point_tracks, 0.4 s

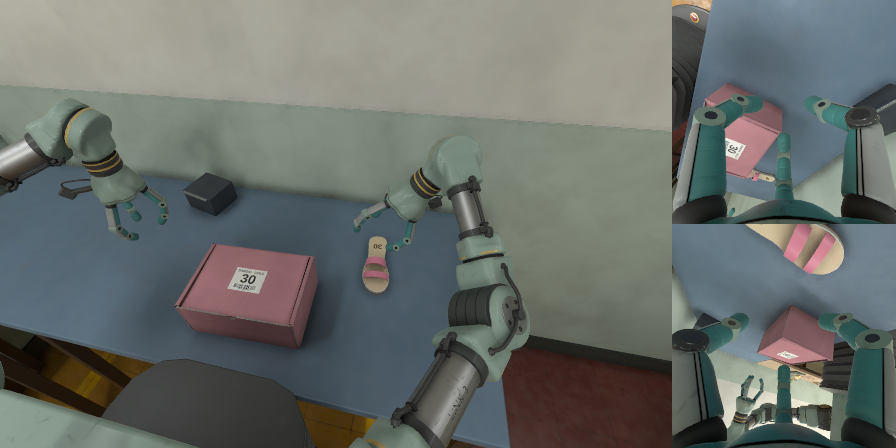R 91 10 732, -53 55 65, -15 69 -71, 87, tips 0 -52 146, 45 26 146, -44 25 146. L -437 -2 722, 4 71 71, -75 -45 48, 55, tips 0 35 147, 31 -18 147, -31 -18 147. Base. Camera 721, -4 -70 -71
0: (409.8, 195.8, 0.654)
1: (375.8, 212.2, 0.770)
2: (372.8, 244.5, 0.694)
3: (0.000, -0.052, 0.146)
4: (0.045, 0.026, 0.146)
5: (-0.044, 0.025, 0.146)
10: (114.4, 179.7, 0.637)
11: (134.9, 214.9, 0.741)
12: (150.1, 229.7, 0.704)
13: (0.000, 0.035, 0.147)
14: (0.031, -0.018, 0.147)
15: (-0.031, -0.018, 0.147)
base: (0.000, 0.000, 0.000)

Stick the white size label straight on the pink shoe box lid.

done
